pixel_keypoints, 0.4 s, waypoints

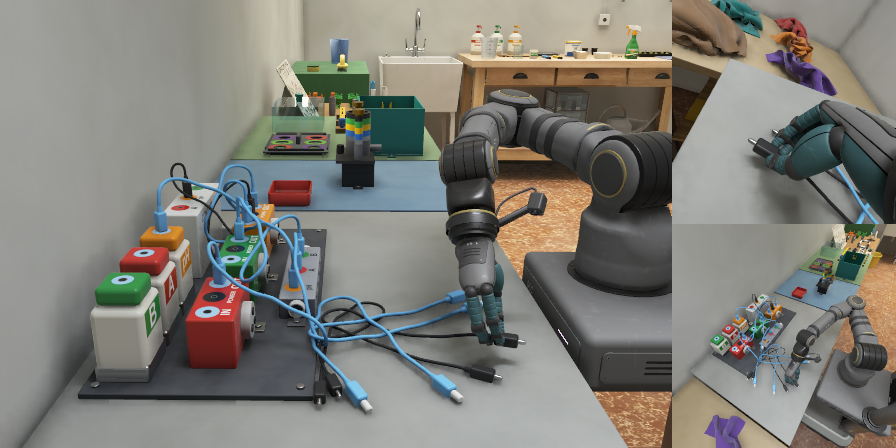R 193 130 765, 29 94 19, -42 30 -86, 7, tips 13 29 104, 17 50 106, 4 48 105. Base. Camera 415, 0 -94 -33

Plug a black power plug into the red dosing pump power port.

R643395437652543449646552458t502515494i500490496m500495498 B500500500
